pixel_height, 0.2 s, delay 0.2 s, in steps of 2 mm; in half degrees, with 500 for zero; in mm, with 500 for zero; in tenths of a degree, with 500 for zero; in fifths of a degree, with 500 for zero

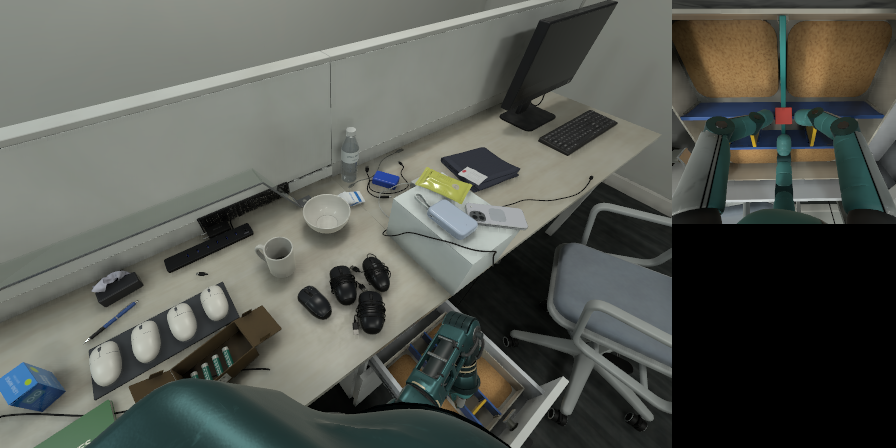R 300 863 186, 8 99 7, -11 -7 99, 30, tips 0 -23 152, 20 12 153, -19 11 152. Base. Head 41 49. Camera 1471, 0 76 65, 100 0 0

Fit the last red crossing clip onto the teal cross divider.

R451386309492500509501t500500500i499500500m500500500 B500500500
